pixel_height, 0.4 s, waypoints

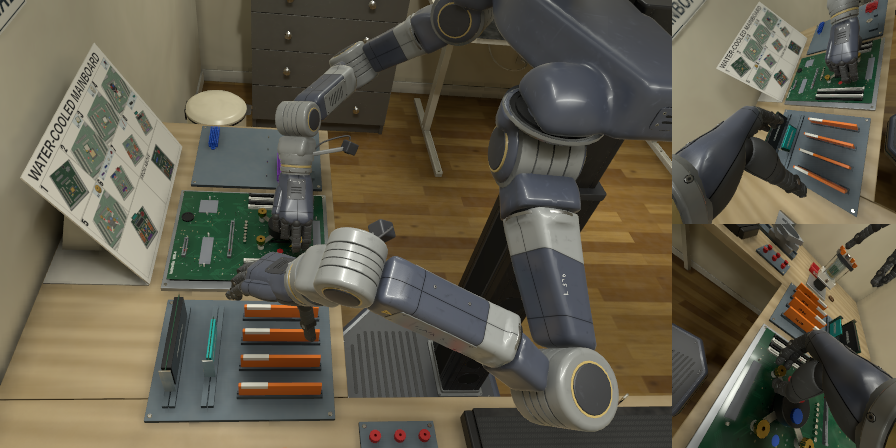R 9 782 711, 0 100 0, 4 0 -100, 20, tips 15 29 124, 24 65 126, 7 65 125, -10 40 66, -21 38 59. L -14 633 436, 0 100 0, 75 0 -66, 96, tips 15 12 123, 21 -106 124, 4 -106 125, -13 -107 122, -28 -104 102. Base. Camera 825, 8 72 69, 99 -10 0

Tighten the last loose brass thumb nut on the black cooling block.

R299237042500501500488t500507500i500493500m500496500r500500499l500500500 L279308192 B500500500
